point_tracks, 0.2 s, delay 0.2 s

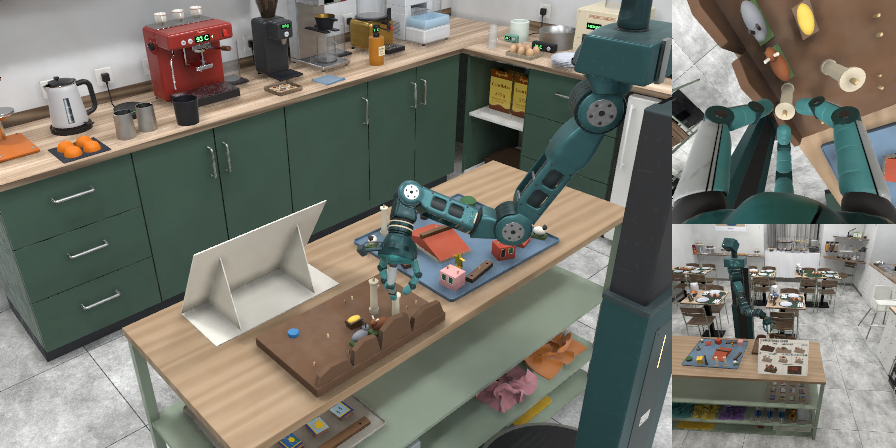R 152 167 1670, 0 91 42, 35 -39 85, 32, tips 0 -24 152, 21 12 152, -21 12 152. Base. Camera 1111, -4 -87 -49
0: (397.4, 246.7, 1.620)
1: (392.5, 294.0, 1.648)
2: (398.1, 284.2, 1.692)
3: (0.000, -0.024, 0.152)
4: (0.021, 0.012, 0.152)
5: (-0.021, 0.012, 0.152)
base: (0.000, 0.000, 0.000)

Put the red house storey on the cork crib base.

0: (407.4, 225.5, 1.640)
1: (401.5, 272.8, 1.668)
2: (402.4, 262.3, 1.717)
3: (0.000, -0.027, 0.152)
4: (0.024, 0.013, 0.152)
5: (-0.024, 0.014, 0.152)
